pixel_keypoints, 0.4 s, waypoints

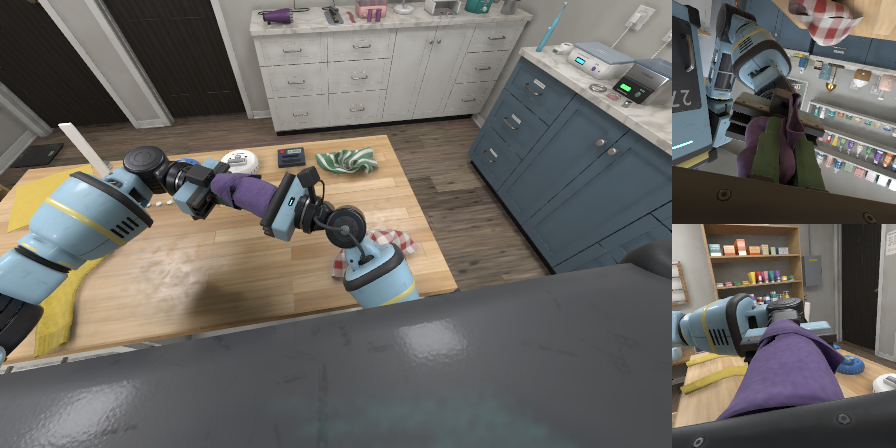R -179 -60 430, -95 -30 6, 29 -85 44, 8. L -160 -40 456, 95 31 -4, 28 -79 54, 8. Base. Head -10 55. Camera 1381, 0 -57 -82

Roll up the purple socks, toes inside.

R470483501405465498413443504 L358438499419460496413473503 B500500500
